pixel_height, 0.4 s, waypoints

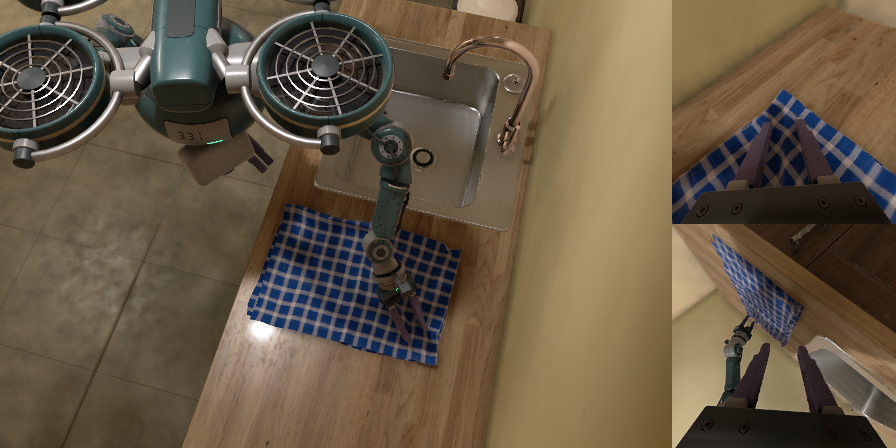R -172 1342 819, 70 47 -54, 20 60 78, 40. L 175 1423 430, 39 71 -59, -84 0 -55, 36. Camera 1458, 0 90 44, 100 0 0

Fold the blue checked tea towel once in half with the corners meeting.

R264163116 L414309083500500500500
